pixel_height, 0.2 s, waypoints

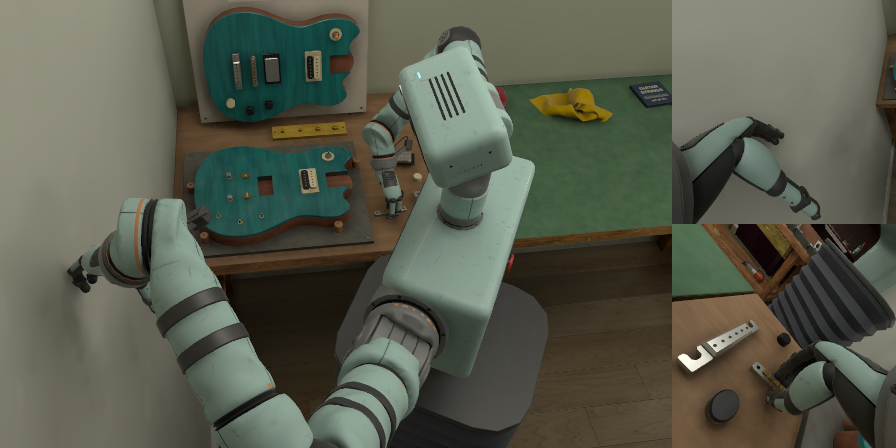R 161 1222 1084, 0 100 0, 23 0 -97, 16, tips 13 24 104, 18 54 105, 3 52 105. L -257 680 456, 0 100 0, 92 0 -39, 81, tips 13 10 103, 18 -89 104, 4 -90 105. Base. Camera 1223, 1 76 65, 100 -2 0

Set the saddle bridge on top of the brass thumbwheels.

R390209001500500500492t500503500i500495500m500495500 L121292544500500500500m500500500 B500500500
